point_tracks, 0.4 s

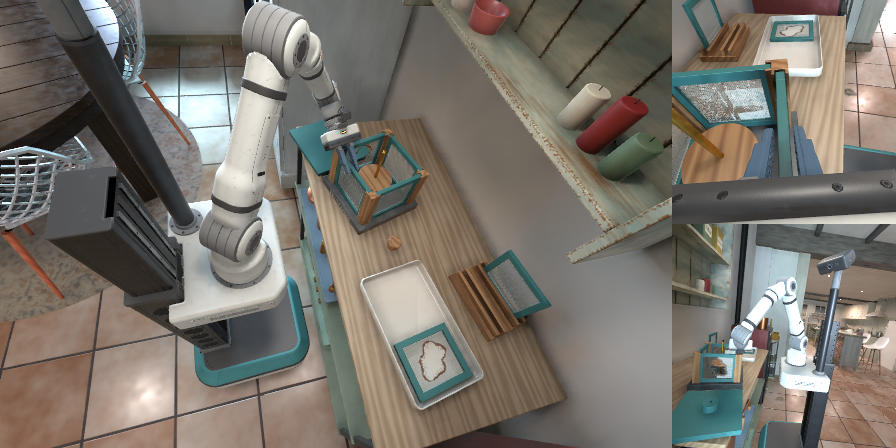R 48 -170 927, 34 92 18, -86 38 -35, 20. Base. Camera 880, 13 -50 -86
0: (337.5, 128.9, 0.906)
1: (356.2, 165.3, 0.934)
2: (345.2, 169.4, 0.920)
base: (0.000, 0.000, 0.000)

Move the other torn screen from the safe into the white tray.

0: (338.3, 124.3, 0.891)
1: (358.7, 160.9, 0.921)
2: (344.7, 166.2, 0.904)
